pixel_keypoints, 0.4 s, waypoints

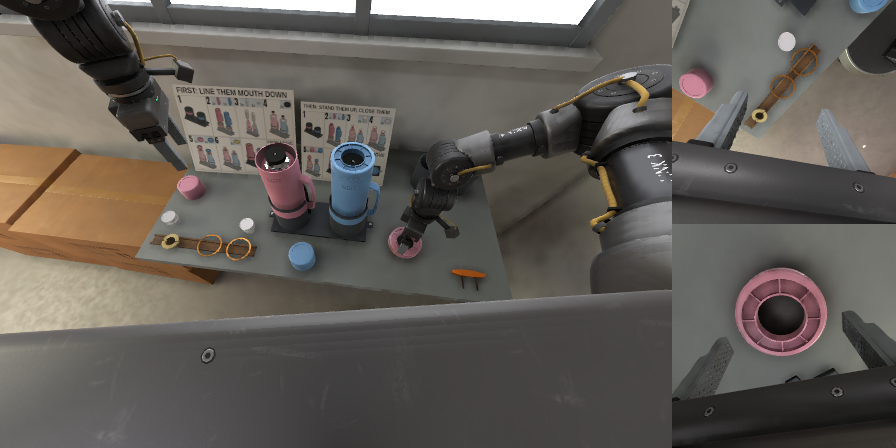R 226 36 694, 0 50 87, -52 74 -43, 110. L -327 -152 469, 0 50 87, 33 82 -47, 70. Base. Camera 694, 0 -49 -87

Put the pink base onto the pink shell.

R579498569575503557560548561 L299304500 B500500500
